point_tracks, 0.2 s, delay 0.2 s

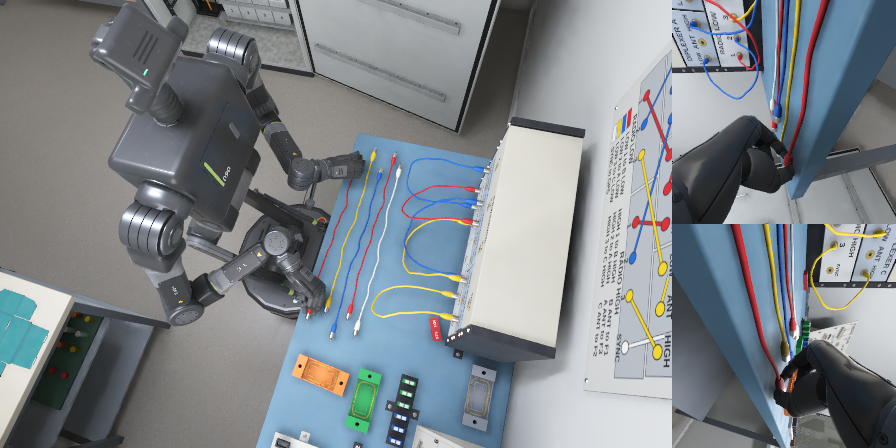R -74 242 1141, -11 92 37, 94 22 -26, 1, tips 13 36 124, 16 59 125, 6 44 68, -10 40 60, -21 39 54. L 64 -195 1280, 33 -47 81, -94 -22 26, 1, tips 13 -35 124, 16 -59 126, 6 -44 68, -10 -40 60, -21 -40 54. Base. Camera 1150, -12 -34 -93
0: (312.6, 271.8, 1.096)
1: (305.2, 308.5, 1.143)
2: (312.0, 310.5, 1.138)
3: (0.013, 0.036, 0.124)
4: (0.016, 0.059, 0.125)
5: (0.006, 0.044, 0.068)
6: (-0.010, 0.040, 0.060)
7: (-0.021, 0.039, 0.054)
10: (343.3, 175.3, 1.182)
11: (352.2, 160.2, 1.282)
12: (358.7, 161.4, 1.277)
13: (0.013, -0.035, 0.124)
14: (0.016, -0.059, 0.126)
15: (0.006, -0.044, 0.068)
16: (-0.010, -0.040, 0.060)
17: (-0.021, -0.040, 0.054)
base: (0.000, 0.000, 0.000)

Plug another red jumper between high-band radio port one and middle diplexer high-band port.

0: (311.1, 270.5, 1.084)
1: (303.6, 307.6, 1.131)
2: (310.3, 309.6, 1.126)
3: (0.015, 0.049, 0.120)
4: (0.018, 0.045, 0.120)
5: (0.006, 0.044, 0.063)
6: (-0.010, 0.042, 0.056)
7: (-0.021, 0.041, 0.052)
10: (342.6, 173.2, 1.169)
11: (351.8, 158.1, 1.269)
12: (357.9, 159.3, 1.264)
13: (0.016, -0.050, 0.119)
14: (0.019, -0.042, 0.120)
15: (0.006, -0.044, 0.063)
16: (-0.010, -0.041, 0.057)
17: (-0.021, -0.041, 0.051)
